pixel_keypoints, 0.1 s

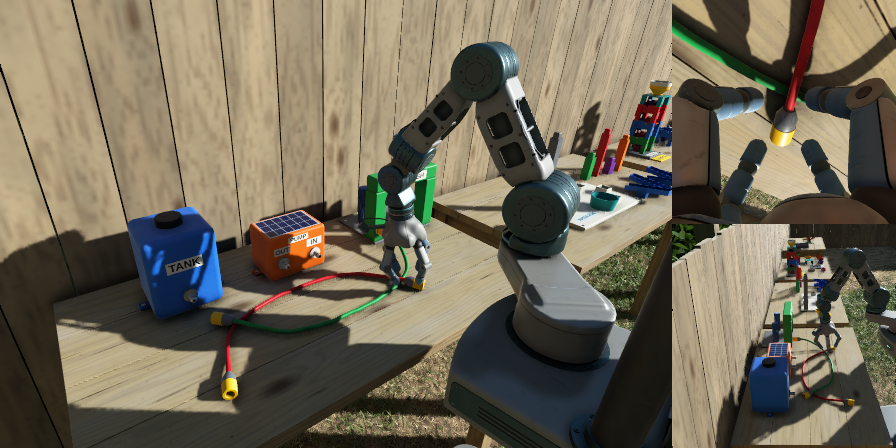R 182 122 1051, 16 89 42, 81 -36 46, 60, tips 0 -39 157, 40 0 157, 0 40 157, -40 0 157. Base. Camera 630, 1 -89 -45

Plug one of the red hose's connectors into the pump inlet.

R566519509561588514578573504t500507498i489500497m500489497r511500497 B500500500
